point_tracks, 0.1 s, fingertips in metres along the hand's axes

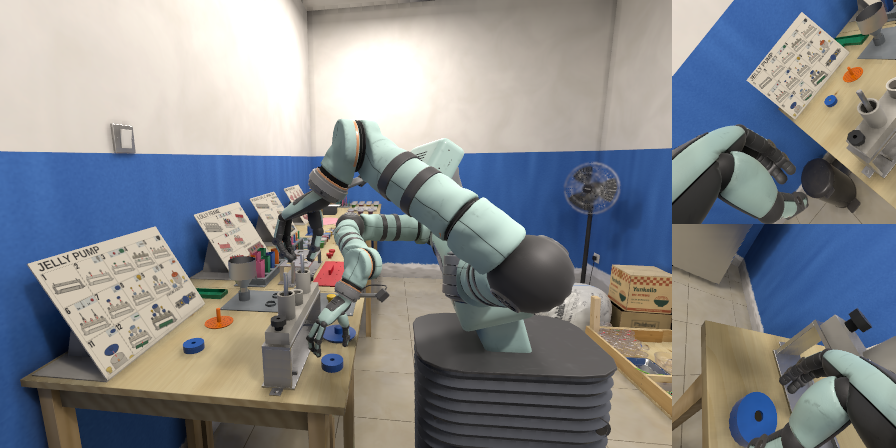R -10 280 808, 2 98 18, -85 11 -51, 60, tips 13 3 104, 18 76 105, 3 76 105. L -59 52 597, 2 98 18, 97 3 -24, 20, tips 12 -23 104, 17 -56 106, 3 -55 105. Base. Camera 467, -2 -98 -18
0: (329.7, 296.1, 0.786)
1: (345.3, 341.0, 0.828)
2: (315.3, 351.0, 0.788)
3 thumb: (0.013, 0.003, 0.104)
4 index: (0.018, 0.076, 0.105)
5 middle: (0.003, 0.076, 0.105)
10: (297.6, 182.2, 0.576)
11: (311.3, 254.2, 0.592)
12: (289.1, 253.1, 0.602)
13 thumb: (0.012, -0.023, 0.104)
14 index: (0.017, -0.056, 0.106)
15 middle: (0.003, -0.055, 0.105)
base: (0.000, 0.000, 0.000)

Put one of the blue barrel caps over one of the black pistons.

0: (330.1, 300.0, 0.788)
1: (345.7, 344.6, 0.830)
2: (315.7, 354.8, 0.790)
4 index: (0.018, 0.075, 0.105)
5 middle: (0.003, 0.075, 0.105)
10: (297.7, 182.2, 0.576)
11: (311.4, 254.2, 0.592)
12: (289.2, 253.1, 0.602)
15 middle: (0.003, -0.056, 0.105)
